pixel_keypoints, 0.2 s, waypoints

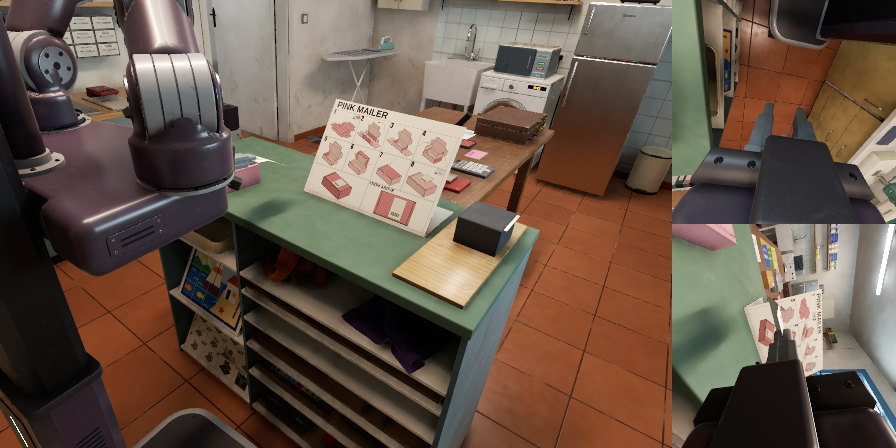R -223 -166 1031, 53 -27 80, 12 -92 -38, 0. L -470 -139 1043, -17 93 31, -52 18 -83, 30. Base. Camera 551, 4 -87 -50

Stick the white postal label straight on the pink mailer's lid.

R377413500413406499413398502 L321349500310420500328418500 B511556478
